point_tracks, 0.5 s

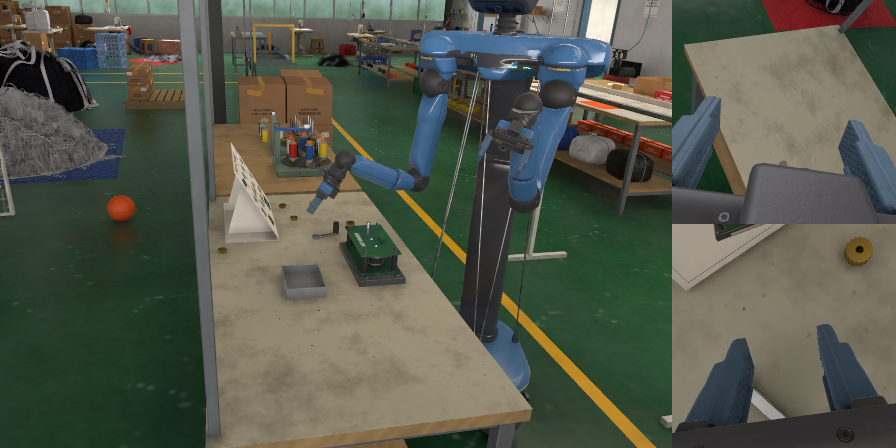R -85 -62 2097, -53 74 41, 20 -36 91, 50. L 424 -159 1456, -48 75 -45, -88 -40 26, 94. Base. Camera 1621, 3 -93 -37
0: (329.1, 181.5, 2.048)
1: (309.8, 209.5, 2.065)
2: (314.3, 203.3, 2.128)
10: (514.2, 130.3, 1.510)
11: (477.8, 153.5, 1.471)
12: (519.7, 170.0, 1.441)
base: (0.000, 0.000, 0.000)

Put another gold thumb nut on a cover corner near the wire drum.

0: (311.3, 183.0, 2.128)
1: (291.7, 208.0, 2.160)
2: (299.9, 202.5, 2.219)
10: (514.2, 130.4, 1.510)
11: (477.8, 153.5, 1.471)
12: (519.7, 170.0, 1.441)
